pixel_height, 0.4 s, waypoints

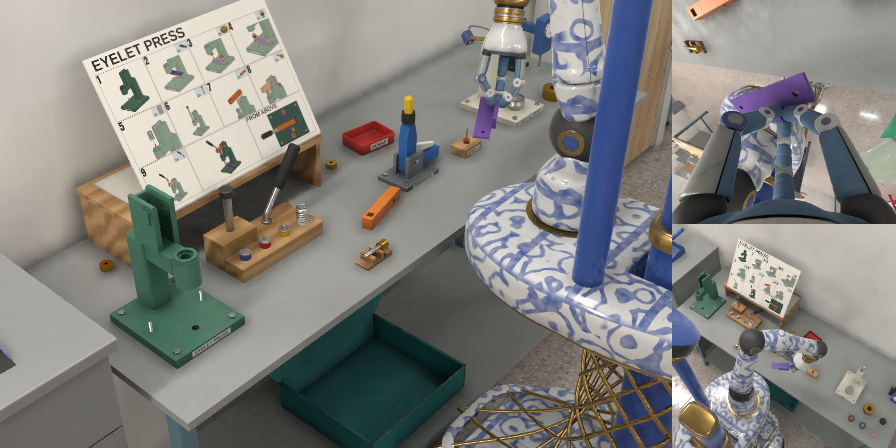R 302 839 1657, -11 92 -37, 94 22 26, 3, tips 0 -11 146, 6 3 145, -9 5 146. Base. Camera 1033, -1 56 83, 100 2 0

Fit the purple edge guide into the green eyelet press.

R497099195500500500497t499511494i492496495m512488491 B500592501
